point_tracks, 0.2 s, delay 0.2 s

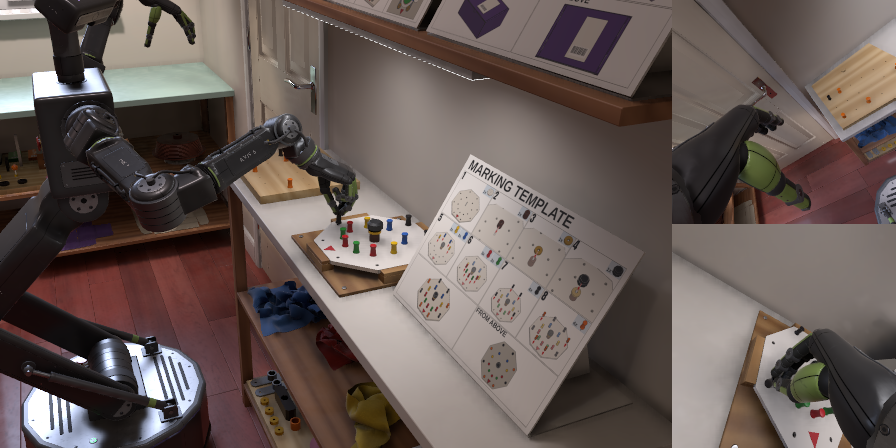R 6 -35 1517, 8 90 43, 98 -14 12, 0, tips 15 41 125, 24 51 126, 6 52 126, -10 40 66, -22 39 60. L -446 -490 1852, 0 91 42, -92 16 -35, 96, tips 15 12 123, 21 -106 124, 4 -106 125, -13 -107 122, -28 -104 102. Base. Camera 685, 0 -91 -42
0: (333.4, 155.7, 1.465)
1: (333.5, 207.7, 1.516)
2: (342.4, 206.4, 1.518)
3: (0.015, 0.041, 0.125)
4: (0.024, 0.051, 0.126)
5: (0.006, 0.052, 0.126)
6: (-0.010, 0.040, 0.066)
7: (-0.022, 0.039, 0.060)
10: (164.1, -6.3, 1.801)
11: (146.8, 42.0, 1.832)
12: (190.3, 38.9, 1.872)
13: (0.015, 0.012, 0.123)
14: (0.021, -0.106, 0.124)
15: (0.004, -0.106, 0.125)
16: (-0.013, -0.107, 0.122)
17: (-0.028, -0.104, 0.102)
base: (0.000, 0.000, 0.000)

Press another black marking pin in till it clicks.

0: (332.2, 165.0, 1.473)
1: (332.1, 216.4, 1.523)
2: (341.0, 215.2, 1.526)
3: (0.015, 0.045, 0.123)
4: (0.023, 0.049, 0.125)
5: (0.006, 0.050, 0.124)
6: (-0.010, 0.040, 0.062)
7: (-0.020, 0.039, 0.056)
10: (163.0, -6.5, 1.802)
11: (145.8, 41.9, 1.832)
12: (189.3, 38.7, 1.873)
